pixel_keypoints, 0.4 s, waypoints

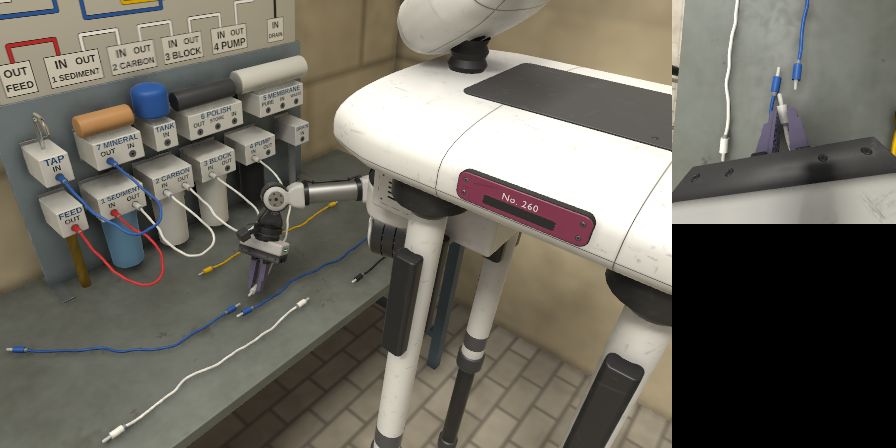R -196 149 1231, -23 96 17, -91 -27 30, 13. Base. Camera 855, 3 -83 -55

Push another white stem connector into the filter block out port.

R450502443434573453429566456 B500500500
